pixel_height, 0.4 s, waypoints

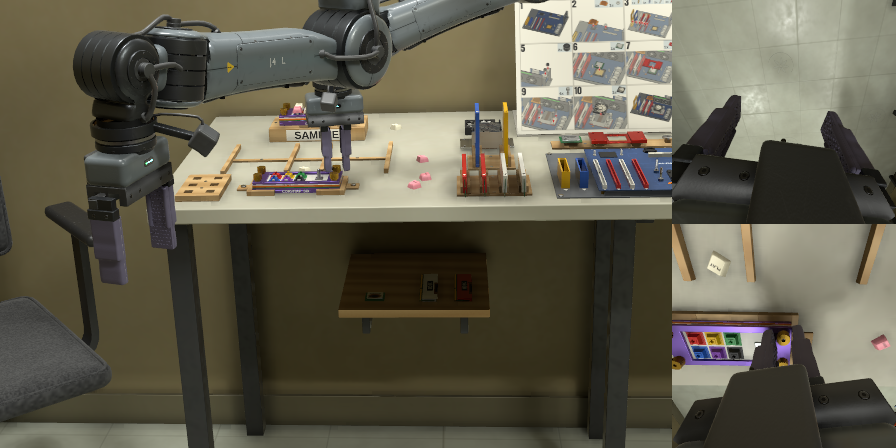R -26 577 1852, 0 100 0, 99 0 11, 20. L -236 447 1134, 0 100 0, 37 0 93, 94. Base. Camera 616, -2 35 94, 100 5 0

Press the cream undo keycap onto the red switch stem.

R339144063501494500505 L138253169 B500500500
